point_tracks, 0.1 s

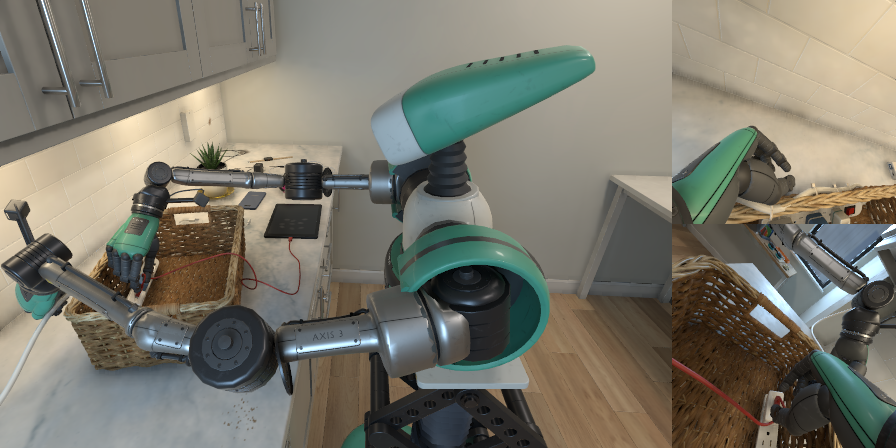R -399 120 769, -17 90 39, -5 39 -92, 10, tips 15 29 124, 15 64 125, 6 44 75, -10 40 66, -21 39 60. L -515 117 728, 5 13 99, 87 -49 2, 0, tips 15 -37 124, 16 -57 125, 6 -44 74, -10 -40 66, -21 -40 59. Base. Camera 1494, 1 -88 -47
0: (138.7, 228.8, 0.721)
1: (144.5, 277.4, 0.782)
2: (136.8, 285.2, 0.755)
3: (0.015, 0.029, 0.124)
4: (0.015, 0.064, 0.125)
5: (0.006, 0.044, 0.075)
6: (-0.010, 0.040, 0.066)
7: (-0.021, 0.039, 0.060)
10: (15.1, 284.7, 0.610)
11: (74.9, 280.4, 0.729)
12: (65.7, 285.4, 0.728)
13: (0.015, -0.037, 0.124)
14: (0.016, -0.057, 0.125)
15: (0.006, -0.044, 0.074)
16: (-0.010, -0.040, 0.066)
17: (-0.021, -0.040, 0.059)
base: (0.000, 0.000, 0.000)

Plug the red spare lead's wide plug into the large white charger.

0: (139.2, 228.8, 0.722)
1: (145.0, 277.3, 0.783)
2: (137.1, 285.2, 0.755)
3: (0.015, 0.028, 0.124)
10: (20.9, 285.6, 0.613)
11: (79.3, 280.5, 0.732)
12: (70.0, 285.7, 0.731)
13: (0.015, -0.036, 0.124)
16: (-0.010, -0.040, 0.065)
